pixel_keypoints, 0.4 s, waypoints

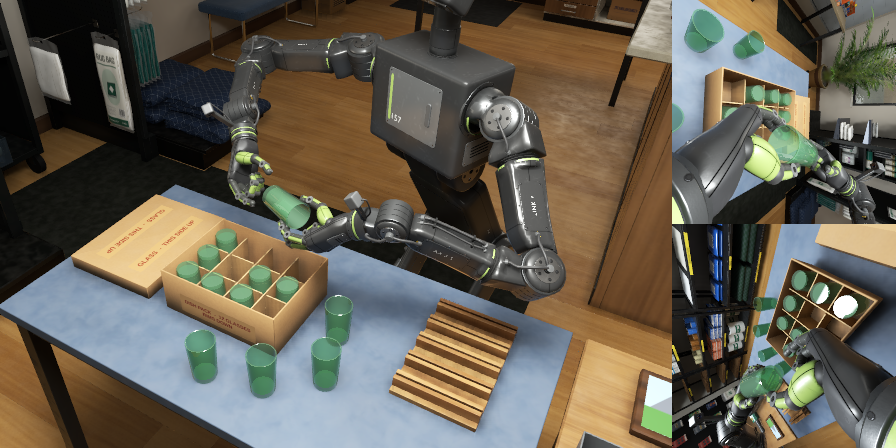R -168 -81 1301, 61 49 -62, -48 85 20, 42, tips 15 7 124, 15 86 125, 7 43 74, -10 40 66, -21 39 59. L -84 -21 1227, -62 -48 62, 61 -79 0, 49, tips 16 -15 124, 24 -79 125, 6 -78 125, -10 -43 56, -22 -42 51. Base. Camera 981, 3 -80 -60

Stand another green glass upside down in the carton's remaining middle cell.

R396408500430421499416462500t500500500i500500500m500500499r500500500l500500499 L495525500468466500451498500t502474494i499515498m500513497r500501500l501500501 B514561431
